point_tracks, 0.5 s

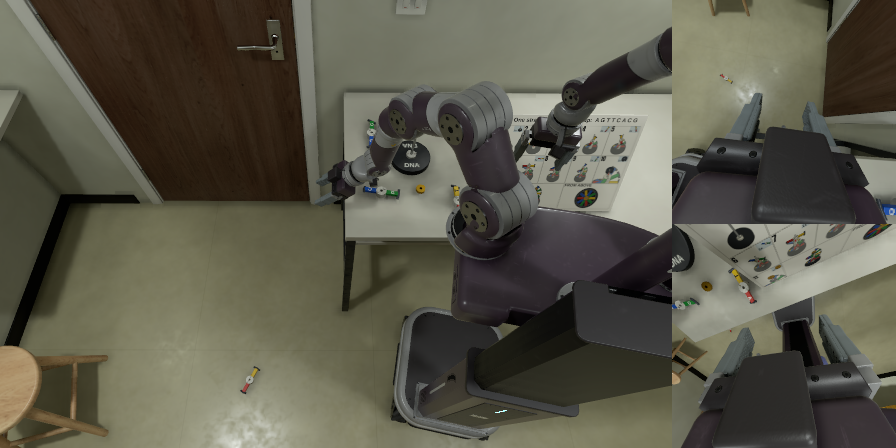R 500 -159 1034, -1 48 88, 98 18 -9, 94. L -44 -94 1233, -68 31 67, 3 -90 44, 60. Base. Camera 1909, 1 -48 -88
0: (559.0, 126.1, 0.929)
1: (512.6, 155.5, 1.039)
2: (559.5, 163.0, 1.029)
10: (348.6, 175.8, 1.153)
11: (320.9, 179.8, 1.250)
12: (319.6, 203.0, 1.215)
base: (0.000, 0.000, 0.000)

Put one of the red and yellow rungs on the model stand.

0: (558.9, 126.2, 0.929)
1: (512.6, 155.5, 1.039)
2: (559.5, 163.0, 1.029)
10: (338.8, 177.1, 1.142)
11: (306.2, 197.9, 1.207)
12: (321.9, 217.7, 1.179)
